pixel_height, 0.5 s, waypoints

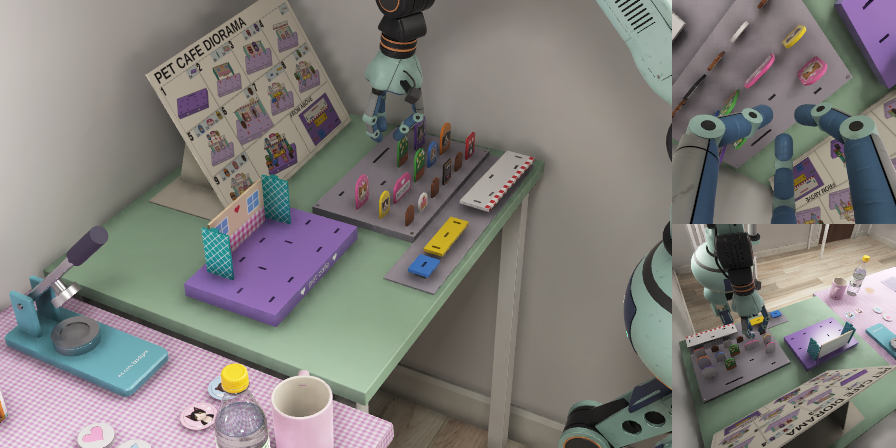R 55 851 1507, -13 99 1, -96 -13 23, 24, tips 0 -20 147, 17 10 147, -17 10 146. Base. Camera 981, -2 57 82, 100 4 0

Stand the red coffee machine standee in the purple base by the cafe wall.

R470121074501533512501i500500500m500500500
